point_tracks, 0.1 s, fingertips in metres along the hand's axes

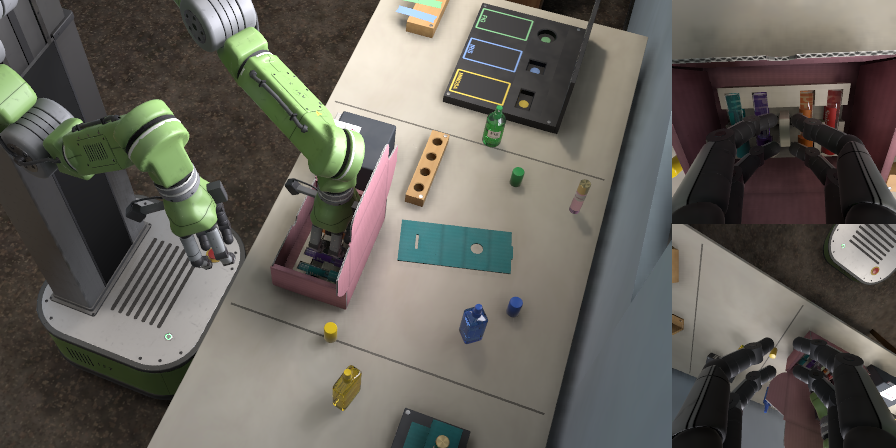R -182 39 1256, 22 61 76, -16 -75 64, 20, tips 18 -18 147, 18 18 147, -18 18 147, -18 -18 147. L -1 30 1479, 0 55 83, 42 -75 51, 14, tips 19 15 146, 18 -15 146, -18 -12 146, -18 14 145. Base. Camera 2094, 0 -55 -83
0: (187.2, 198.9, 1.164)
1: (216.5, 258.7, 1.243)
2: (214.8, 238.5, 1.269)
3 thumb: (0.018, -0.018, 0.147)
4 index: (0.018, 0.018, 0.147)
5 middle: (-0.018, 0.018, 0.147)
6 ring: (-0.018, -0.018, 0.147)
10: (334.5, 201.1, 1.379)
11: (338.3, 232.5, 1.487)
12: (330.3, 246.9, 1.470)
13 thumb: (0.019, 0.015, 0.146)
14 index: (0.018, -0.015, 0.146)
15 middle: (-0.018, -0.012, 0.146)
16 ring: (-0.018, 0.014, 0.145)
base: (0.000, 0.000, 0.000)

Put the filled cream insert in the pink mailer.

0: (187.0, 198.7, 1.164)
1: (216.4, 258.5, 1.243)
2: (214.7, 238.4, 1.269)
10: (334.5, 201.1, 1.379)
11: (339.0, 231.0, 1.489)
12: (329.5, 248.3, 1.468)
13 thumb: (0.018, 0.018, 0.147)
14 index: (0.018, -0.019, 0.146)
15 middle: (-0.018, -0.018, 0.146)
16 ring: (-0.018, 0.019, 0.147)
